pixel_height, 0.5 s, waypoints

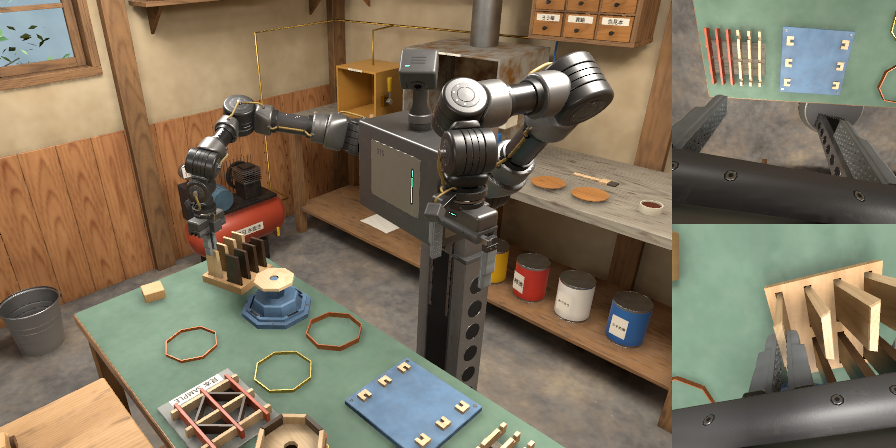R -409 803 1430, 0 100 1, 52 -1 86, 8. L 198 496 804, 0 100 0, -53 0 85, 110. Base. Camera 920, -2 45 89, 100 3 0

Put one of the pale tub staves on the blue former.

R206213245499488500492 L458264424 B500500500
